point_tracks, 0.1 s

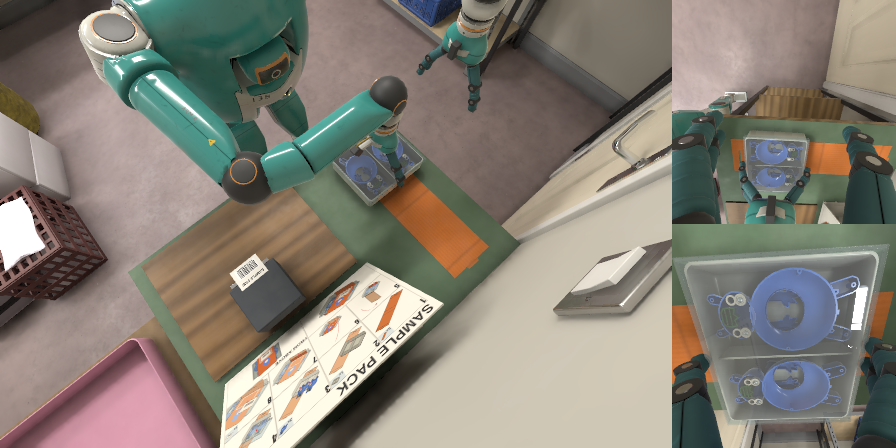R 107 -165 805, 4 32 95, -64 -72 27, 126, tips 0 -87 138, 12 88 138, -12 88 138. L 255 -315 707, 4 31 95, 65 72 -26, 126, tips 0 75 145, 12 -74 147, -12 -74 147. Base. Camera 759, -4 -31 -95
0: (380.9, 131.8, 0.691)
1: (395.6, 178.7, 0.786)
2: (357.7, 141.0, 0.825)
3: (0.000, -0.087, 0.138)
4: (0.012, 0.088, 0.138)
5: (-0.012, 0.088, 0.138)
10: (466.1, 38.3, 0.594)
11: (471.5, 104.2, 0.688)
12: (424.0, 65.8, 0.727)
13: (0.000, 0.075, 0.145)
14: (0.012, -0.074, 0.147)
15: (-0.012, -0.074, 0.147)
base: (0.000, 0.000, 0.000)

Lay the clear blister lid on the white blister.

0: (380.9, 131.8, 0.691)
1: (395.6, 178.6, 0.786)
2: (357.7, 140.9, 0.825)
3: (0.000, -0.074, 0.145)
4: (0.012, 0.077, 0.143)
5: (-0.012, 0.077, 0.143)
10: (465.2, 39.8, 0.596)
11: (469.5, 106.2, 0.690)
12: (424.5, 66.0, 0.729)
13: (0.000, 0.073, 0.145)
14: (0.012, -0.072, 0.147)
15: (-0.012, -0.072, 0.147)
